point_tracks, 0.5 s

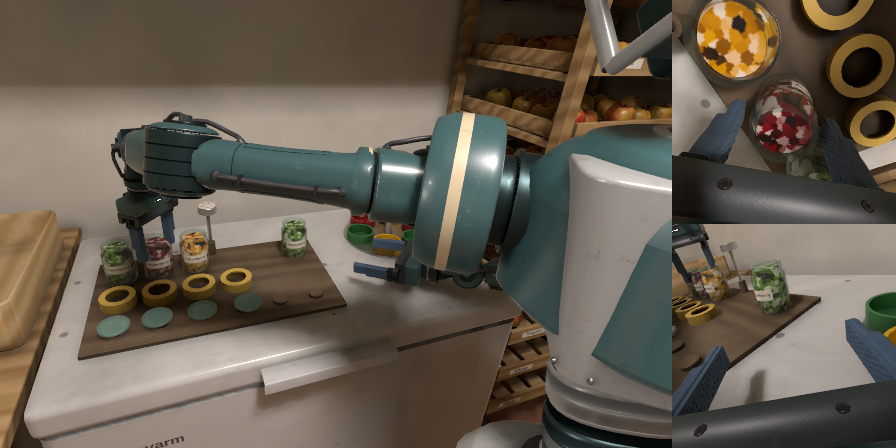R 73 67 887, -91 -13 39, 41 -39 82, 108. L -364 45 825, -5 89 46, -31 42 -85, 69. Base. Camera 506, 5 -89 -45
0: (423.3, 263.3, 0.839)
1: (357.6, 268.0, 0.834)
2: (378.0, 241.2, 0.939)
10: (145.5, 190.3, 0.771)
11: (139.3, 255.8, 0.788)
12: (169.7, 235.3, 0.863)
base: (0.000, 0.000, 0.000)

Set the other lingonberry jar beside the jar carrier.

0: (423.4, 263.3, 0.839)
1: (357.7, 268.0, 0.834)
2: (378.1, 241.2, 0.939)
10: (145.8, 191.8, 0.772)
11: (146.9, 252.2, 0.806)
12: (163.5, 240.9, 0.848)
